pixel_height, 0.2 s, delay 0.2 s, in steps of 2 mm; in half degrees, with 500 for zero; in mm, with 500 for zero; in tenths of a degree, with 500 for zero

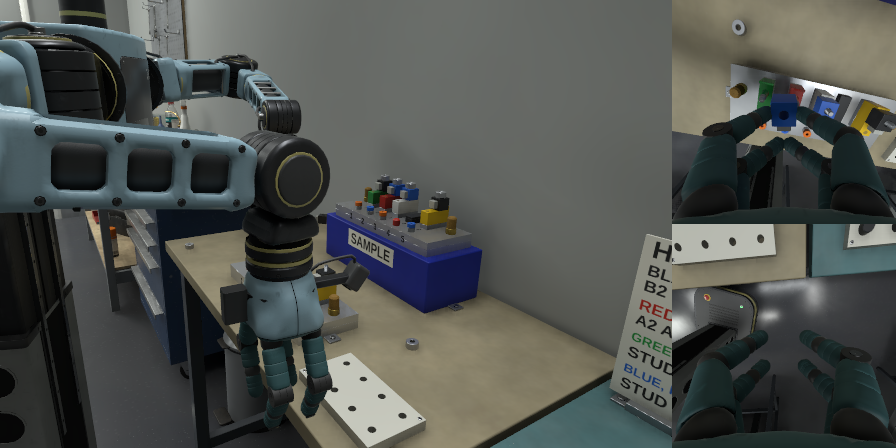R -47 297 383, 0 100 0, 47 0 -88, 32, tips 19 -24 131, 19 24 131, -19 24 131, -19 -24 131. L -107 294 926, 0 100 1, 69 1 -73, 21, tips 19 18 131, 19 -19 131, -19 -6 127, -19 7 127. Base. Camera 1288, 1 30 95, 100 -2 0

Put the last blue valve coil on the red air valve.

R280393495500500500499t500500500i500500500m500500500r500500500 L282228494499523500485t500489497i500517494m500504498r500496498 B500500500
